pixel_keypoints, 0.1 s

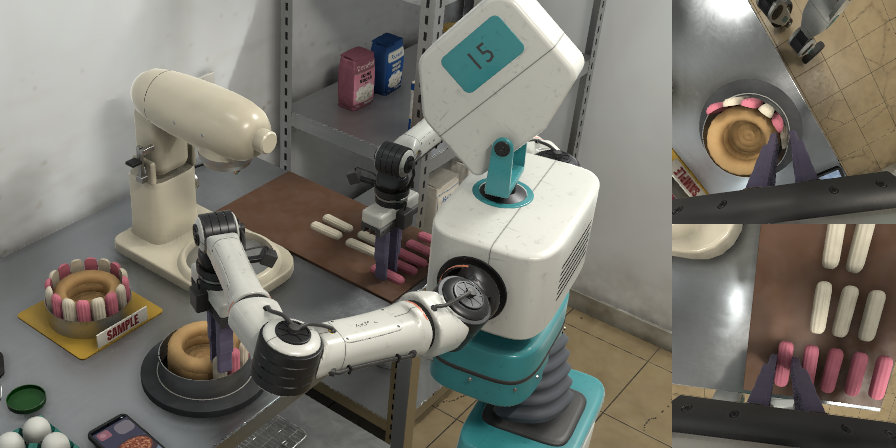R 103 94 2064, -3 84 54, 63 -40 66, 24. L -195 230 1705, -4 84 53, 47 49 -73, 20. Camera 1204, 3 -84 -54

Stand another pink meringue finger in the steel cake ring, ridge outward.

R552492500544571500554560499 L383615499
